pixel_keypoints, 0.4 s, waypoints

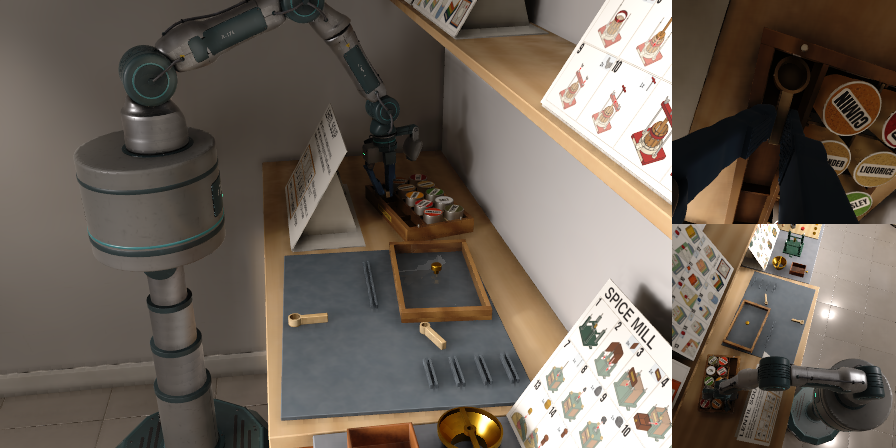R 147 -94 2025, 8 89 44, 95 -20 23, 10. Base. Camera 847, -4 -90 -43

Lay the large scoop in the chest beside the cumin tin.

R548392500543452499558447501 B500500500
